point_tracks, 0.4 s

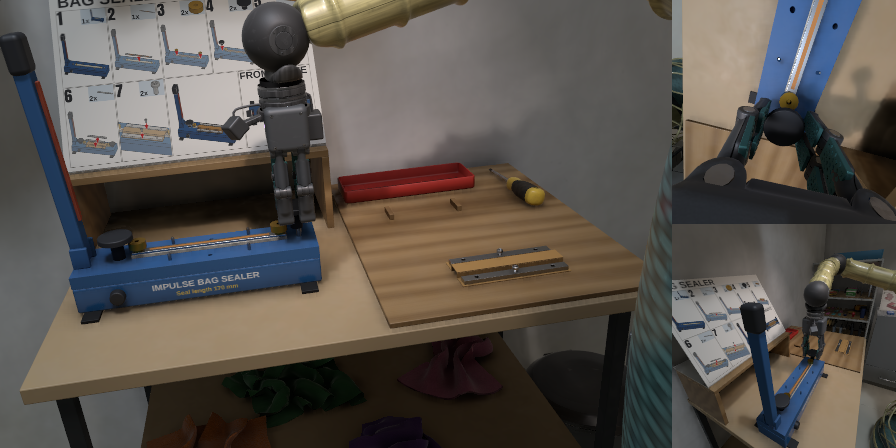R -60 -29 898, 7 91 40, -16 -39 91, 44. Base. Camera 435, -7 -92 -40
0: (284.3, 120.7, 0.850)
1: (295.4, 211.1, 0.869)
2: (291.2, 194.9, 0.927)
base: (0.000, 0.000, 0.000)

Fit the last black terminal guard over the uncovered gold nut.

0: (286.2, 122.0, 0.851)
1: (297.1, 211.0, 0.874)
2: (293.4, 197.3, 0.924)
